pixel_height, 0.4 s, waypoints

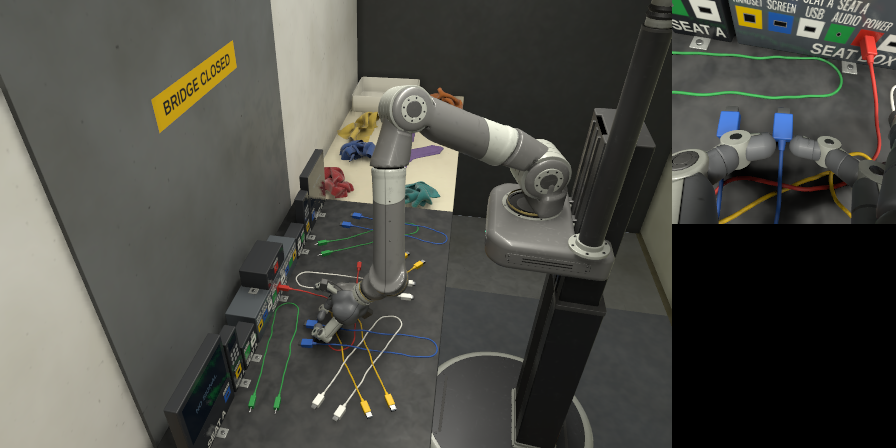R -84 1024 982, -66 73 18, 17 -8 98, 13, tips 0 -20 159, 30 112 167, 0 16 161, -30 117 164. Camera 1047, -2 58 82, 100 3 0

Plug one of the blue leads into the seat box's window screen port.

R310309079518511500487t500512493i500497502m500481489r500499501
